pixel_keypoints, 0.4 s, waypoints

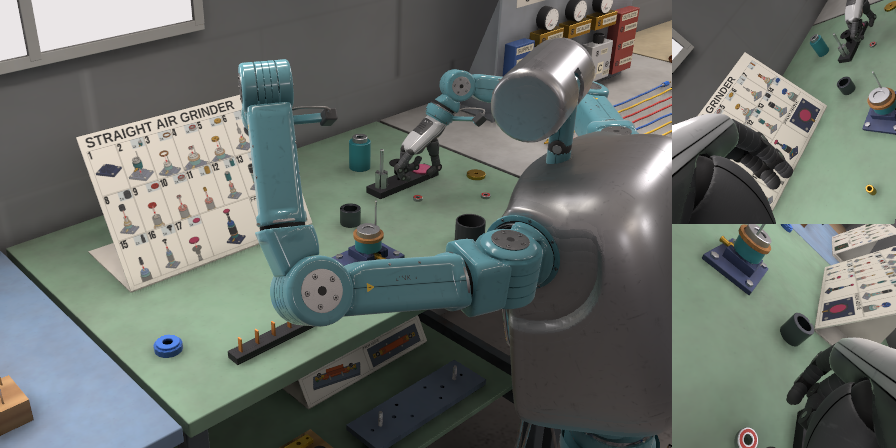R 182 -99 1876, 1 88 48, -87 24 -42, 26, tips 16 18 108, 16 75 108, 6 43 74. L -94 -64 1314, 2 88 48, 18 47 -86, 56, tips 15 -12 124, 21 -82 125, 4 -83 125. Base. Camera 861, -1 -88 -48

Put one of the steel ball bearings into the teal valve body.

R582379509587449508573455509t500505498i500494498m500500501 L435329500442454498436421501t500500500i500500500m500500499 B500500500
